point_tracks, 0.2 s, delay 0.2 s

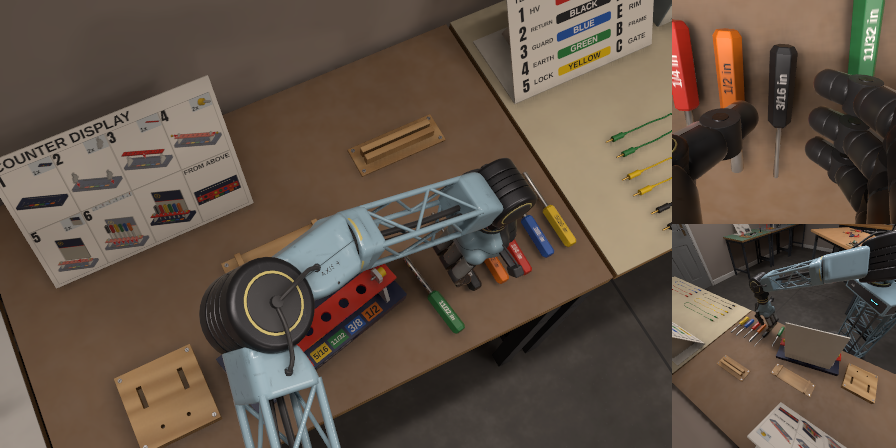R 256 61 1480, -1 40 92, -89 41 -19, 39, tips 0 -32 176, 30 30 178, 0 30 178, -30 30 178. Base. Camera 2275, 1 -39 -92
0: (482.6, 230.6, 1.370)
1: (484.4, 248.8, 1.486)
2: (457.5, 262.0, 1.475)
3: (0.000, -0.032, 0.176)
4: (0.030, 0.030, 0.178)
5: (0.000, 0.030, 0.178)
6: (-0.030, 0.030, 0.178)
base: (0.000, 0.000, 0.000)

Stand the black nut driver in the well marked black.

0: (482.1, 233.7, 1.382)
1: (483.8, 251.7, 1.498)
2: (456.7, 264.2, 1.487)
6: (-0.030, 0.029, 0.178)
